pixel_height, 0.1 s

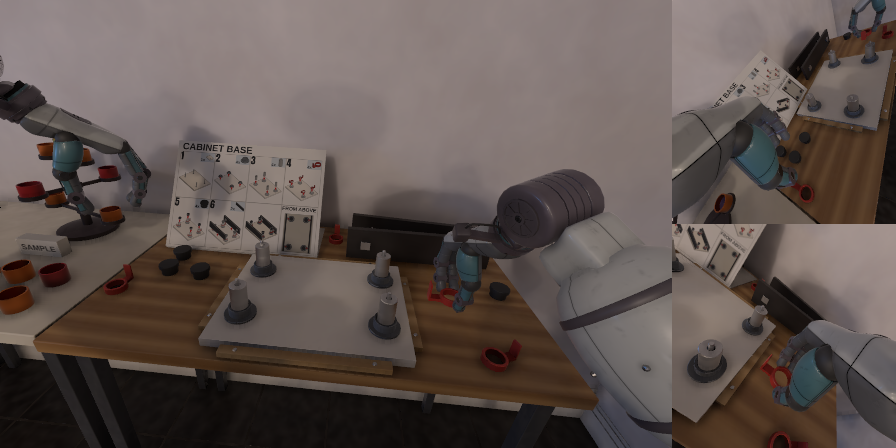R 240 347 456, 0 100 0, -3 0 100, 34, tips 21 30 153, 34 85 154, 9 84 154. L -406 216 520, 0 100 -1, -70 0 -71, 52, tips 21 -22 154, 34 -94 155, 9 -94 154. Camera 436, 2 43 90, 100 -5 0

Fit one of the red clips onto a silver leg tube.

R426276121499474500485t502522494i498489497m500490497 L110199219500500500499t500500500m500500500
